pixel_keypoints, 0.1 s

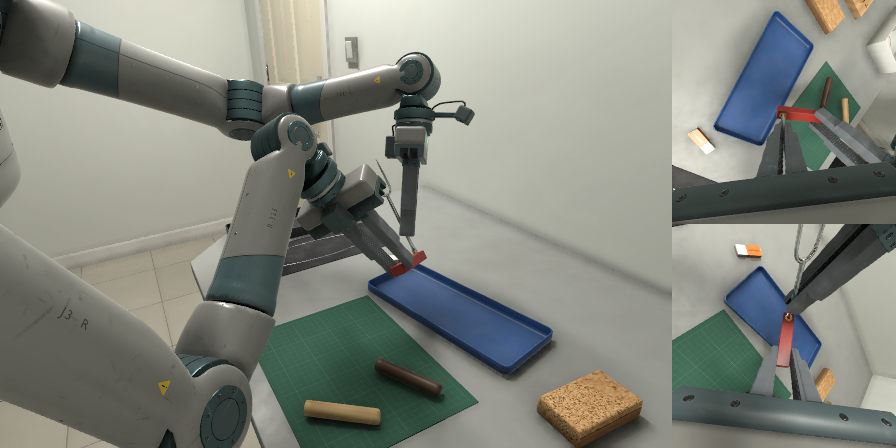R 98 60 693, 65 64 41, 74 -41 -53, 21. L 124 9 757, -6 100 4, -24 3 -97, 5. Camera 476, -6 -91 -41

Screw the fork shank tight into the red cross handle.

R513481500555559493565552509 L567403456563511496575502496
